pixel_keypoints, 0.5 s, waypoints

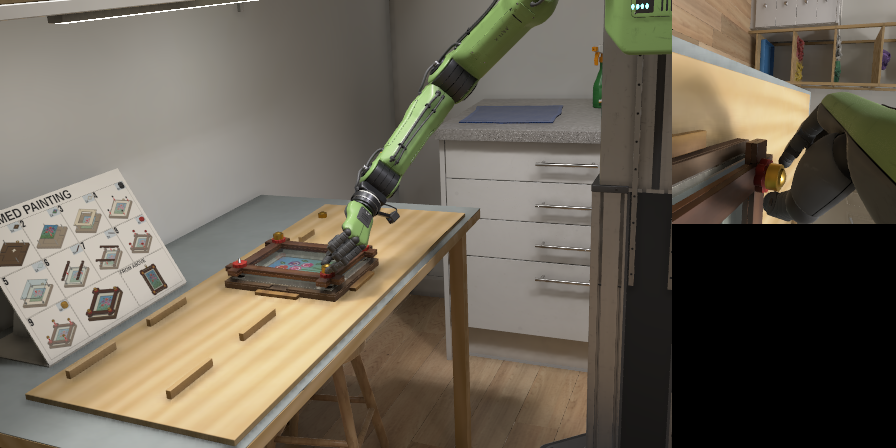R -15 83 1627, -71 70 9, 17 29 -94, 16, tips 15 25 125, 15 69 126, 6 43 74, -10 40 66. Base. Camera 648, -7 -95 -30

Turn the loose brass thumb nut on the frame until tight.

R533498500491556498493562502t500506500i500495500m500500500r500500499 B500500500
